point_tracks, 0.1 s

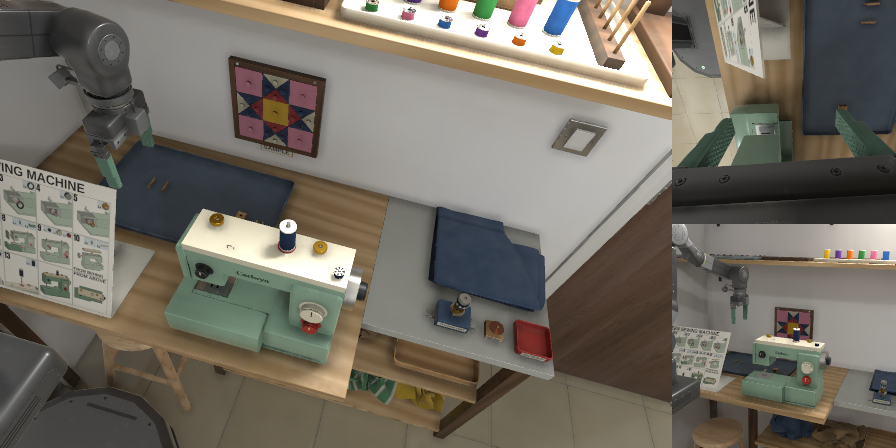R -380 -119 767, -13 64 76, 19 -73 65, 110. Base. Camera 892, 12 -63 -77
0: (112.4, 103.3, 0.677)
1: (111.8, 182.2, 0.725)
2: (147.5, 138.0, 0.810)
base: (0.000, 0.000, 0.000)

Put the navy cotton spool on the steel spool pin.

done
